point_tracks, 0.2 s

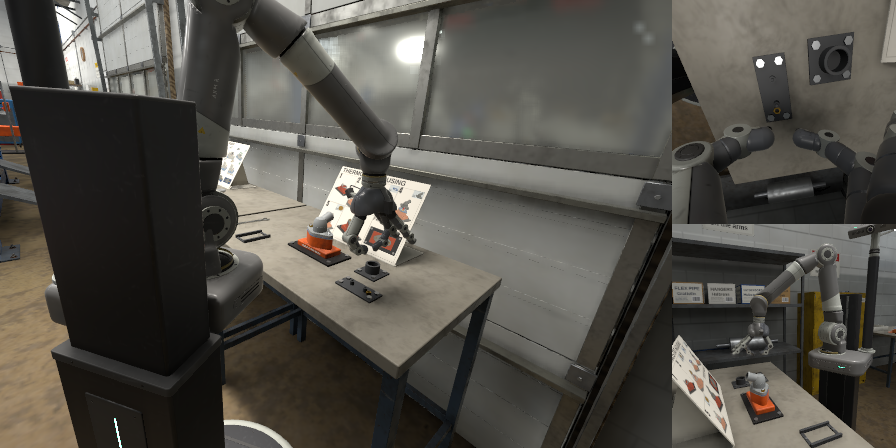R 90 70 795, -1 93 36, 84 -19 52, 19, tips 0 -23 158, 30 122 160, 0 20 161, -30 125 157. Base. Camera 435, 8 -95 -31
0: (371.4, 206.2, 0.753)
1: (363.1, 251.3, 0.785)
2: (374.6, 247.9, 0.805)
3: (0.000, -0.023, 0.158)
4: (0.030, 0.122, 0.160)
5: (0.000, 0.020, 0.161)
6: (-0.030, 0.125, 0.157)
base: (0.000, 0.000, 0.000)

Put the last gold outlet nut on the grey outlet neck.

0: (375.9, 223.8, 0.756)
1: (364.9, 268.1, 0.785)
2: (376.3, 265.2, 0.806)
3: (0.000, -0.022, 0.158)
4: (0.030, 0.126, 0.156)
5: (0.000, 0.020, 0.160)
